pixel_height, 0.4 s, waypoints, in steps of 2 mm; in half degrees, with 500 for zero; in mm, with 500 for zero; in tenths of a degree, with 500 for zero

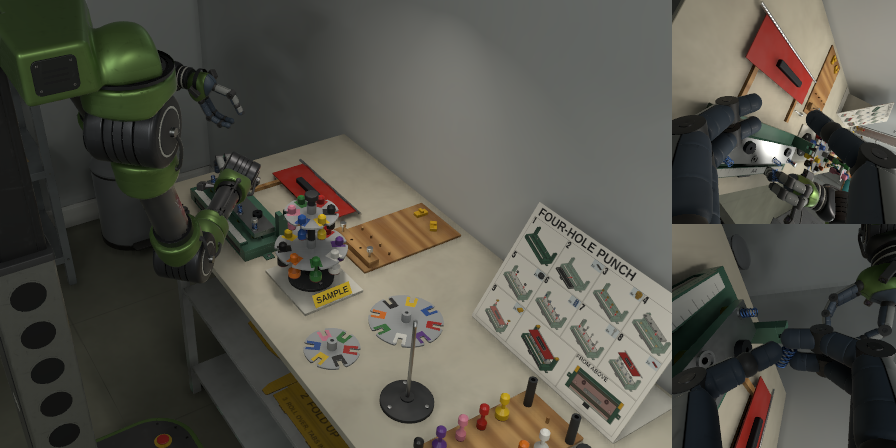R -269 1110 1762, -33 22 92, -2 -97 23, 2, tips 0 -10 129, 12 6 130, -12 11 131. L -253 1042 1934, 73 65 -21, 58 -75 -30, 40, tips 0 29 146, 12 -28 146, -12 -28 147. Base. Camera 2038, 1 58 81, 100 -2 0

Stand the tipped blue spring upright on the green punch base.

R218179453490548575498t500503499i500500500m500495498 L224107512463501491499t500500500i500501500m500500500 B500500500
